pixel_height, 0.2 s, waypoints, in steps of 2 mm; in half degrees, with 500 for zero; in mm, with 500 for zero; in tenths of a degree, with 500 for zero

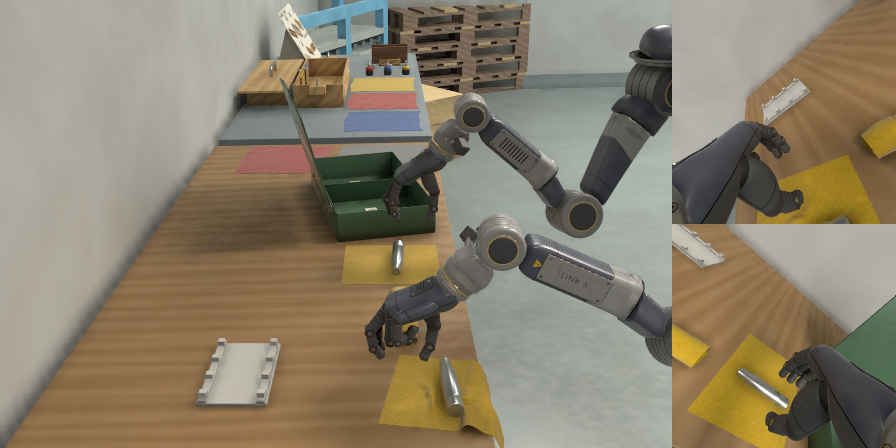R 137 590 1461, 1 100 0, -100 1 6, 50, tips 15 14 124, 21 79 126, 4 79 125, -12 80 122, -28 81 109. L 79 642 1030, -14 99 1, 99 14 -5, 53, tips 15 -12 125, 23 -80 126, 6 -80 126, -10 -40 66, -21 -39 59. Base. Camera 1542, -1 38 92, 100 4 0

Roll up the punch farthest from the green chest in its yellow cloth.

R413214476500500500501t500500500i500500500m500500500r500500500l501500500 L398359441500500500497t500498500i500502500m500501500r500500500l500500500 B500500500
